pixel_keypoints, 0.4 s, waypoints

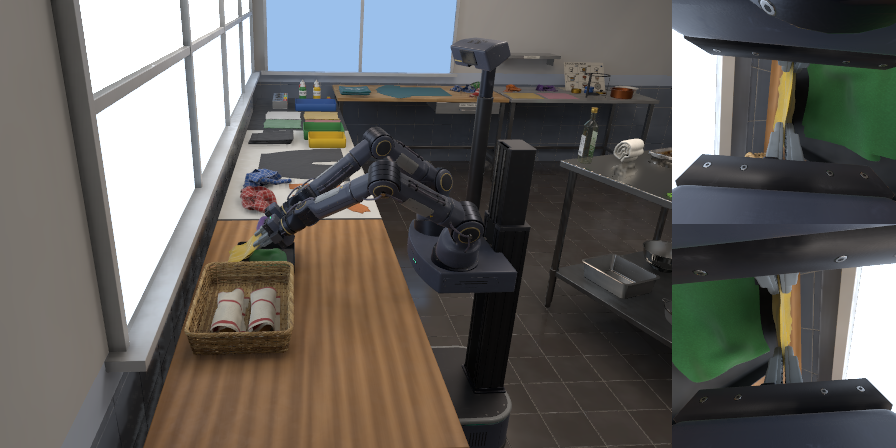R -276 37 1987, -79 59 17, -61 -70 -37, 3. L -268 71 1902, -79 48 37, 60 71 37, 3. Base. Camera 905, 2 -92 -39

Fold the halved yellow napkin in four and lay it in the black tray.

R452488503429520502426517504 L453510503430540504423530502
